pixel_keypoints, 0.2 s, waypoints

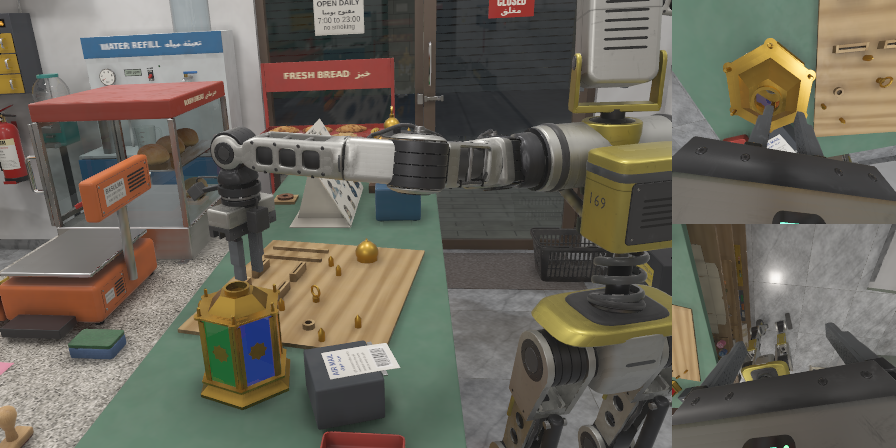R 660 -345 1398, 5 94 34, 98 -11 15, 110. L -149 76 964, 5 94 34, 58 -31 76, 30. Base. Camera 603, -5 -94 -34

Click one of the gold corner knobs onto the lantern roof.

R769215500 L431455529447545530427561527 B500500500
